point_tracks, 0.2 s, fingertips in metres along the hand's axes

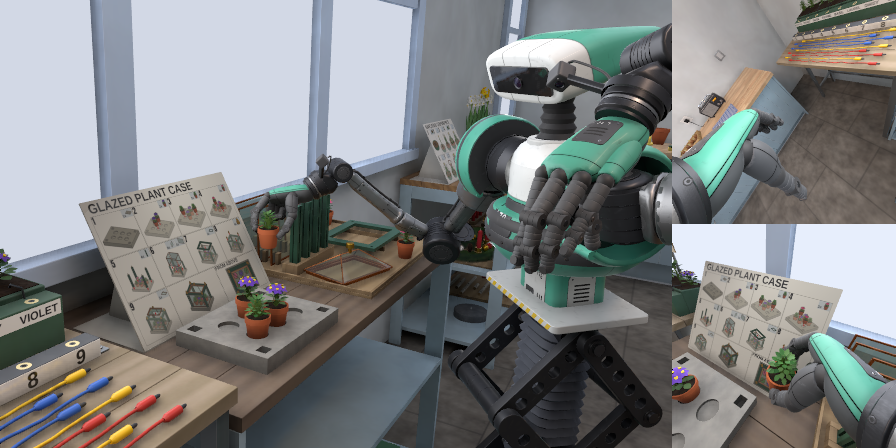R -156 14 1418, -34 91 -24, -93 -29 21, 43, tips 15 17 124, 23 75 125, 7 74 125, -10 42 56, -22 41 51. L 230 24 629, -4 97 26, 81 -12 57, 96, tips 15 12 123, 21 -106 124, 4 -106 125, -13 -107 122, -28 -104 102. Base. Camera 550, 5 -96 -26
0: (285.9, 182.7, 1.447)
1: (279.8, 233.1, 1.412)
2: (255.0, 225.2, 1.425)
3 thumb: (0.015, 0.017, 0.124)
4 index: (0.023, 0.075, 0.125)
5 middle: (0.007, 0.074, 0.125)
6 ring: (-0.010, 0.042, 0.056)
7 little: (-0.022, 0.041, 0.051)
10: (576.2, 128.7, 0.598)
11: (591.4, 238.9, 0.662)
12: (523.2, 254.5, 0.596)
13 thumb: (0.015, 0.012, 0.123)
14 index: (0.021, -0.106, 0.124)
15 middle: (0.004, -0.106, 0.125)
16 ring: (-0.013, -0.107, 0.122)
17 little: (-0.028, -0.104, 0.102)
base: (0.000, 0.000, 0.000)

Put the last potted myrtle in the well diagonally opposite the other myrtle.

0: (283.2, 198.1, 1.409)
1: (277.5, 249.6, 1.373)
2: (257.1, 244.0, 1.378)
3 thumb: (0.016, 0.031, 0.122)
4 index: (0.023, 0.068, 0.124)
5 middle: (0.006, 0.067, 0.123)
6 ring: (-0.011, 0.042, 0.057)
7 little: (-0.021, 0.041, 0.051)
10: (576.3, 128.8, 0.598)
11: (591.5, 239.0, 0.662)
12: (523.3, 254.6, 0.596)
